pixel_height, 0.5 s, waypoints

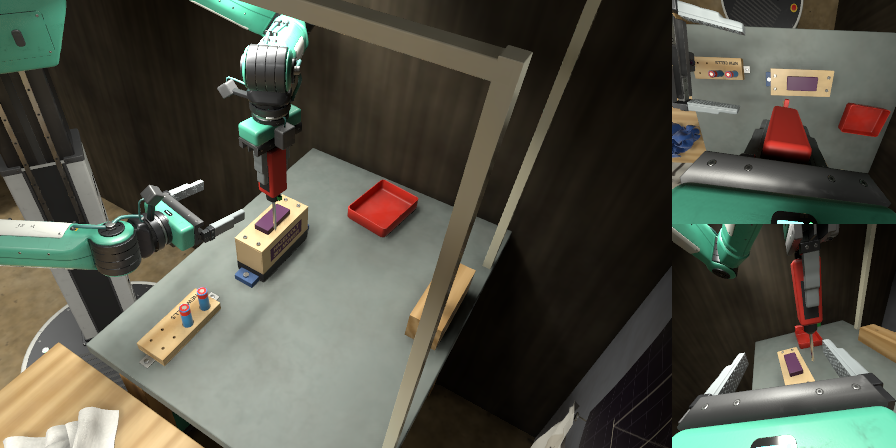R -189 657 723, 66 12 74, 75 0 -66, 110. L -85 602 755, 0 100 0, 64 0 77, 42. Camera 903, 4 70 72, 100 -6 0

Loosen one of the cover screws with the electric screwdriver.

R216200246 L240164305500503501490
